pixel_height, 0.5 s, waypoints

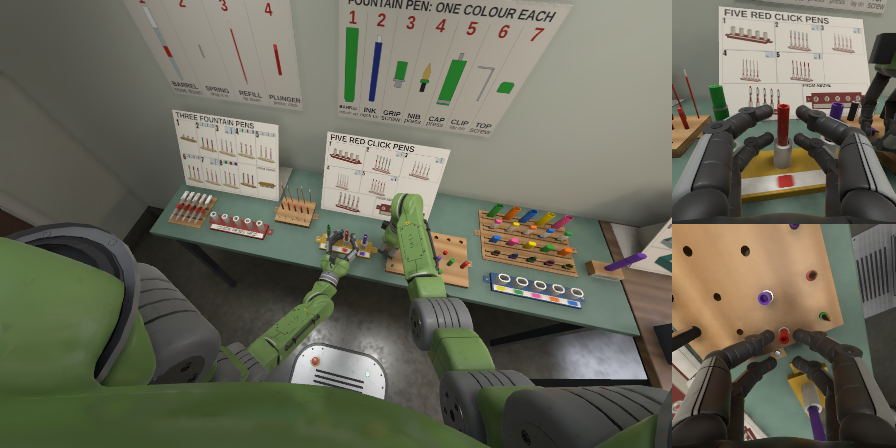R 194 818 394, 0 100 0, -57 0 -82, 19, tips 18 -18 146, 18 18 147, -18 17 147, -18 -17 146. L 36 784 420, 36 2 93, 93 0 -36, 24, tips 19 20 146, 18 -20 146, -18 -20 147, -18 20 146. Base. Camera 838, 0 86 52, 100 0 0

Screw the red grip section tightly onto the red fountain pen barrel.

R389248019500500500491t500504500i500495500m500495500r500504500 L345236054500500500501t500500500i500500500m500500500r500499500 B500500500
